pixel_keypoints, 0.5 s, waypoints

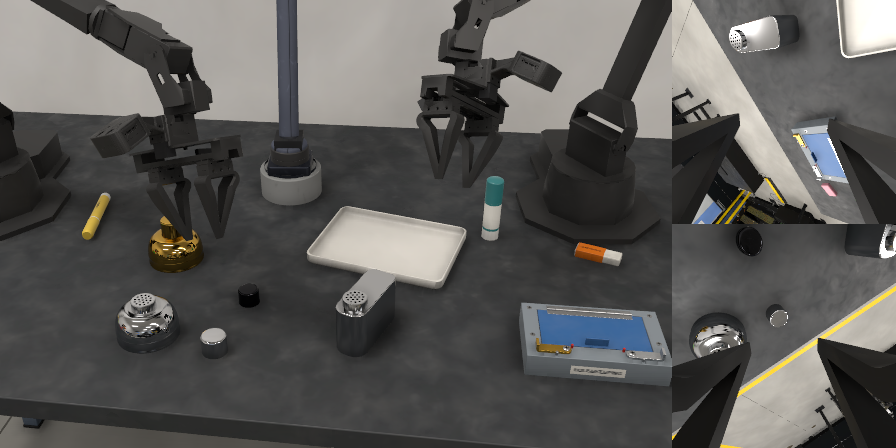R -160 7 890, 16 98 11, 79 -6 -61, 50. L 146 -61 914, -11 99 -5, 61 11 78, 66. Camera 602, -2 -86 -52

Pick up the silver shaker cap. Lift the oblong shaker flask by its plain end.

R374422536348571497402570528 L590325530605474497542452549
